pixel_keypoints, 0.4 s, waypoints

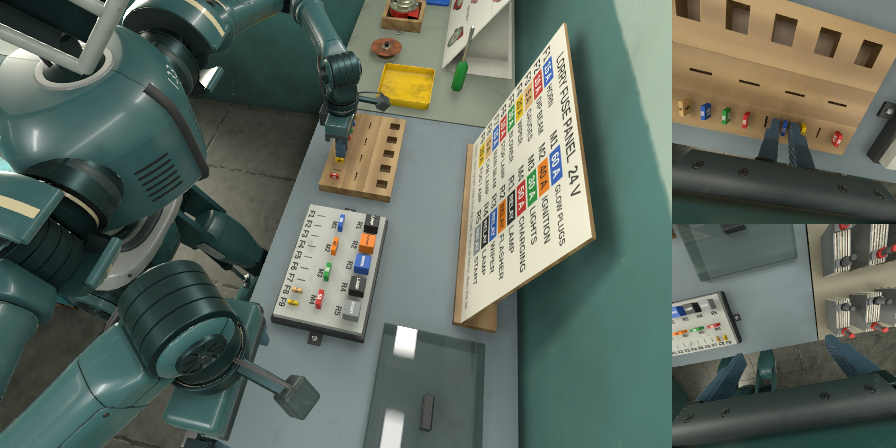R -103 182 454, 2 57 82, -21 81 -55, 110. L 14 -171 956, 1 57 82, -23 80 -55, 14. Base. Camera 726, -2 -57 -82

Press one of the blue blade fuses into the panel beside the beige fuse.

R377696501 L505326500504393504505383496 B500500500
